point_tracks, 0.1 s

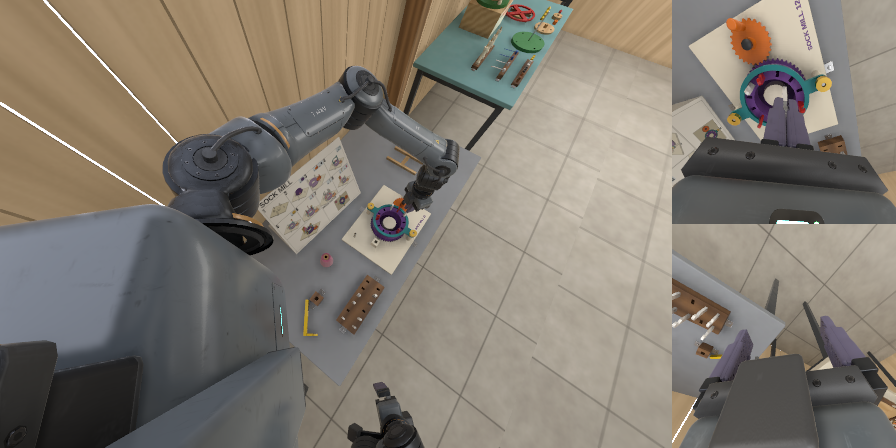R 126 491 594, 0 37 93, 17 91 -37, 94. L 282 -62 858, 0 38 93, 32 88 -36, 5. Base. Head 80 68. Camera 954, 0 -37 -93
0: (393.7, 430.4, 0.482)
1: (377.5, 383.1, 0.615)
2: (388.3, 435.6, 0.573)
10: (419.8, 190.9, 0.747)
11: (410.1, 209.8, 0.853)
12: (407.2, 204.1, 0.862)
base: (0.000, 0.000, 0.000)
head: (1.397, 1.188)

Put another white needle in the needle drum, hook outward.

0: (393.7, 430.7, 0.482)
1: (377.5, 383.3, 0.614)
2: (388.3, 435.9, 0.572)
10: (417.6, 191.1, 0.782)
11: (408.8, 208.6, 0.889)
12: (406.2, 204.4, 0.896)
head: (1.396, 1.188)
